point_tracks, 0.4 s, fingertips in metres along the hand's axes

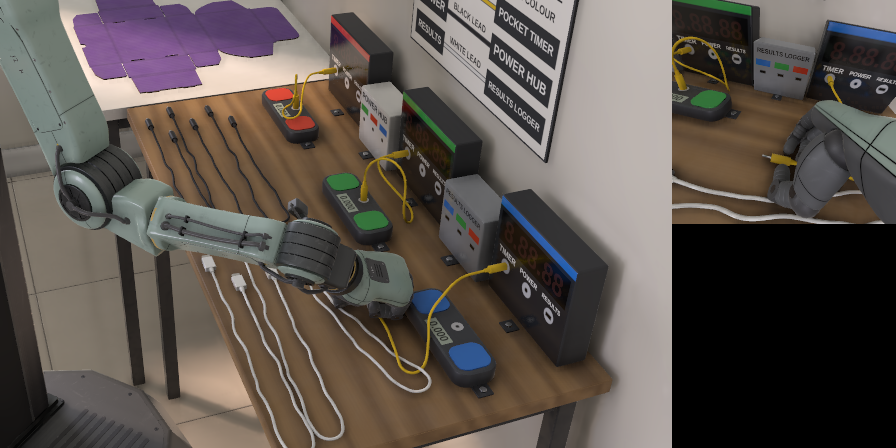R 46 117 1450, -15 49 86, 97 -11 23, 8, tips 23 37 128, 24 76 130, 8 52 89, -14 48 80. Base. Camera 1702, 4 -82 -57
0: (380.2, 264.5, 1.347)
1: (356.5, 301.6, 1.447)
2: (374.5, 299.2, 1.453)
3 thumb: (0.023, 0.037, 0.128)
4 index: (0.024, 0.076, 0.130)
5 middle: (0.008, 0.052, 0.089)
6 ring: (-0.014, 0.048, 0.080)
base: (0.000, 0.000, 0.000)

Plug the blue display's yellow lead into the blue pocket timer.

0: (379.7, 266.5, 1.350)
1: (358.0, 303.1, 1.450)
2: (371.7, 301.2, 1.455)
3 thumb: (0.022, 0.041, 0.129)
4 index: (0.024, 0.070, 0.130)
